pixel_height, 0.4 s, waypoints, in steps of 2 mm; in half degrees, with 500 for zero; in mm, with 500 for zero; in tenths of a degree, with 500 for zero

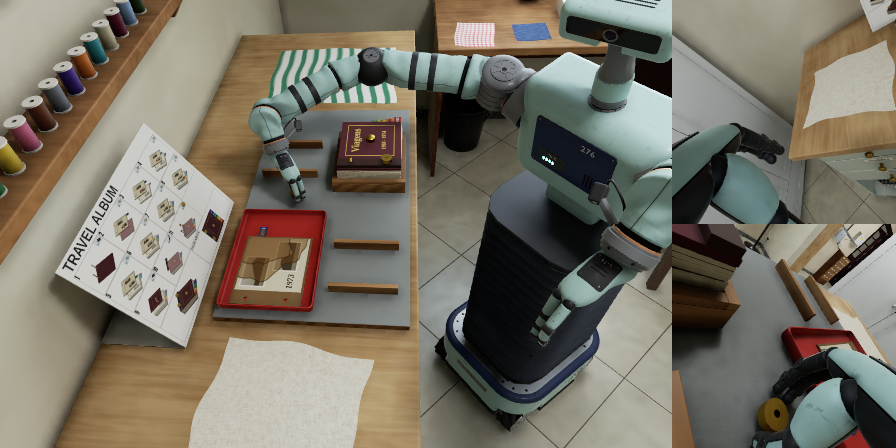R -175 866 881, 0 100 0, 41 0 -91, 37, tips 13 14 104, 20 63 105, 5 64 106. L 262 593 337, 0 100 0, 83 0 56, 81, tips 13 10 103, 18 -89 104, 3 -90 105. Base. Camera 1798, -6 75 66, 100 8 0

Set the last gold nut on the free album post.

R295191466500501500486t500507500i500493500m500491499 L562314602500500500500 B500500500
